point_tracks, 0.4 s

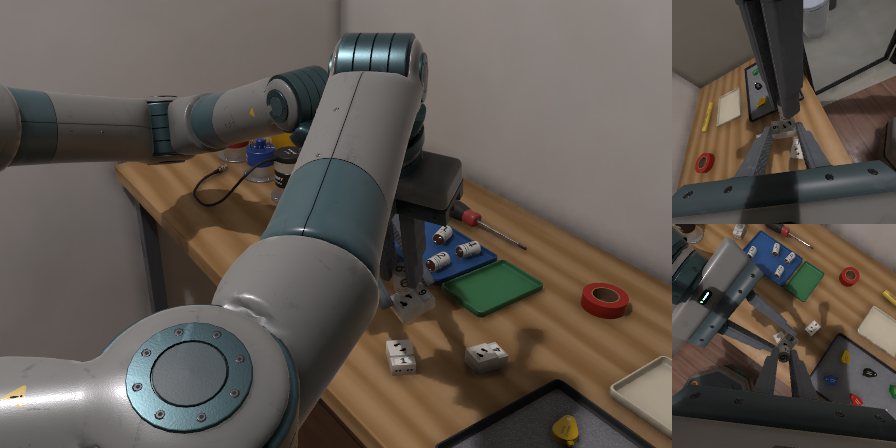R 72 51 780, 14 67 73, 88 25 -40, 20. L 80 75 832, 47 88 -11, -87 44 -23, 44. Camera 1392, 1 -87 -49
0: (391.4, 192.2, 0.693)
1: (384.0, 264.1, 0.788)
2: (417.1, 274.0, 0.772)
10: (354.5, 197.4, 0.845)
11: (379.5, 299.3, 0.825)
12: (426.0, 274.2, 0.839)

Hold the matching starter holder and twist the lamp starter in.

0: (394.3, 205.7, 0.707)
1: (393.9, 277.3, 0.798)
2: (410.4, 282.5, 0.790)
10: (354.6, 197.4, 0.845)
11: (383.2, 297.4, 0.826)
12: (422.5, 276.2, 0.838)
